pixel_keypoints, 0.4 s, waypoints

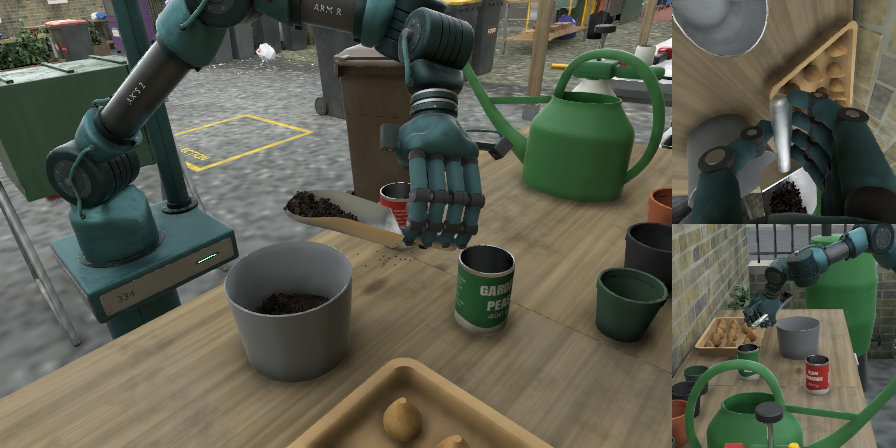R 118 11 548, -4 99 -12, 23 -10 -97, 14, tips 0 -19 144, 35 12 147, 12 14 146, -12 13 147, -35 11 146. Camera 1278, -7 -87 -48

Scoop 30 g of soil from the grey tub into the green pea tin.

R608351558620482545631478576t500525489i500490496m500483493r500489496l500492497
